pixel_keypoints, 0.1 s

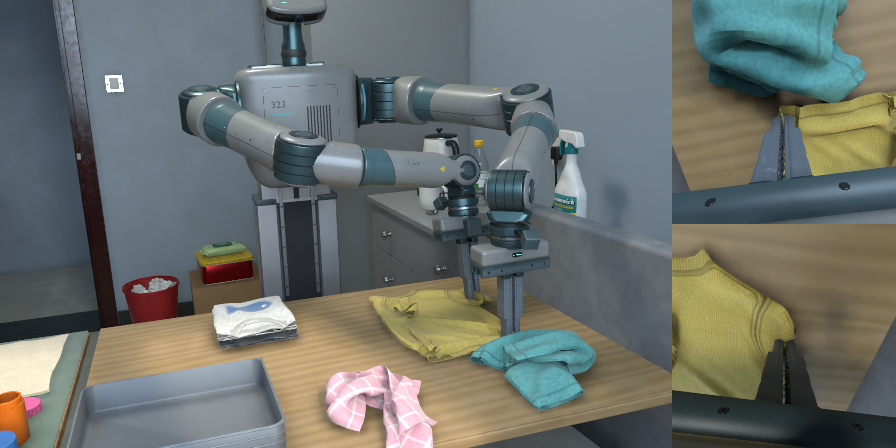R 290 145 1327, 12 99 4, 96 -13 25, 4. L 311 194 1115, 7 97 24, -96 13 -25, 3. Base. Camera 478, -5 -97 -23

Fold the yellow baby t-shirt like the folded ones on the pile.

R621505492626590496634587494 L664559496662657497677650497 B500500500
